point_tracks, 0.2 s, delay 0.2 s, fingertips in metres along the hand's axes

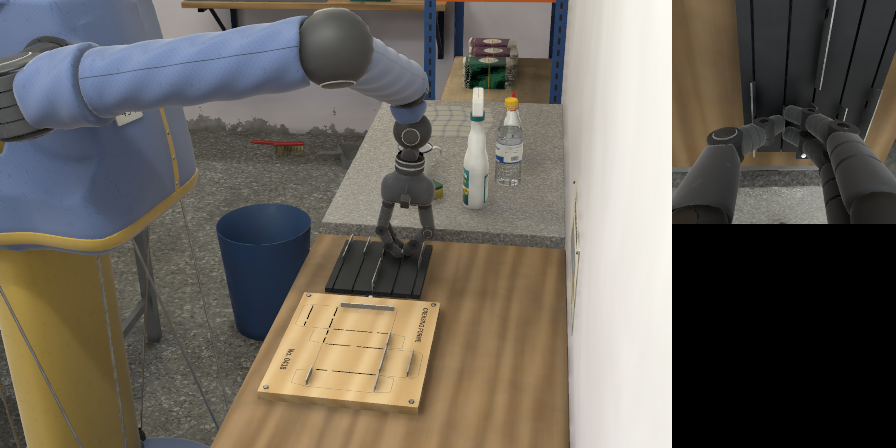R 143 47 1947, -3 89 46, -98 -13 17, 0, tips 0 -10 176, 15 9 178, -15 9 177. Base. Camera 936, -4 -90 -44
0: (406.4, 194.4, 1.892)
1: (407.1, 246.0, 1.946)
2: (397.8, 244.8, 1.949)
3 thumb: (0.000, -0.010, 0.176)
4 index: (0.015, 0.009, 0.178)
5 middle: (-0.015, 0.009, 0.177)
base: (0.000, 0.000, 0.000)

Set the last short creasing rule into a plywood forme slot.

0: (405.3, 187.1, 1.885)
1: (405.9, 239.2, 1.939)
2: (396.5, 237.9, 1.942)
3 thumb: (0.000, 0.014, 0.162)
4 index: (0.015, -0.012, 0.168)
5 middle: (-0.015, -0.009, 0.168)
